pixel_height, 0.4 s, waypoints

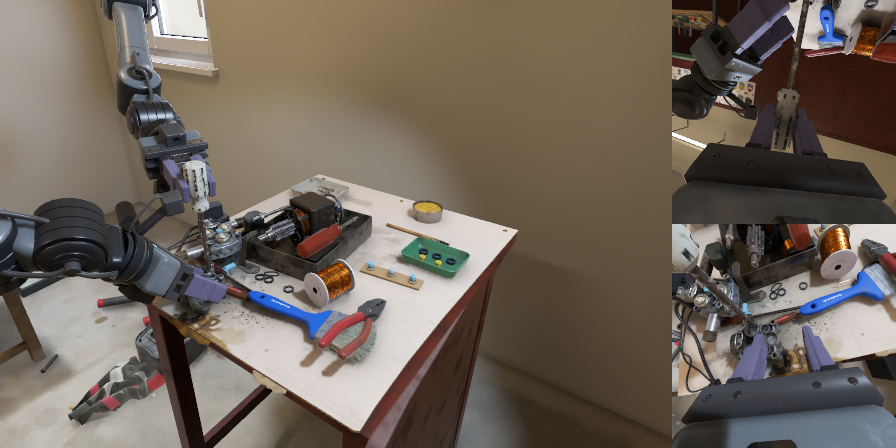R -194 382 524, 46 70 55, 76 2 -65, 50. L -202 250 581, 56 26 -79, 81 1 58, 28. Base. Camera 440, 0 47 88, 100 -1 0

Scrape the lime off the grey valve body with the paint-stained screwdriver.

R203287051498500500499 L191178204500500500472 B500500500
